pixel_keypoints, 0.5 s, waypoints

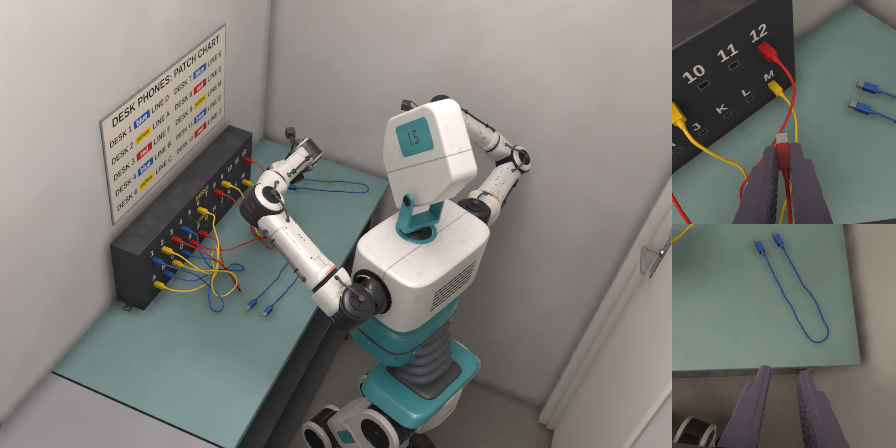R 179 -191 2150, -45 50 74, 52 -52 67, 28. L -184 -122 2095, -42 26 87, 81 -32 49, 13. Camera 1472, 12 -74 -66

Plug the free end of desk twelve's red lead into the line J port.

R577371500553411500560400500 L442412516421436504418442505
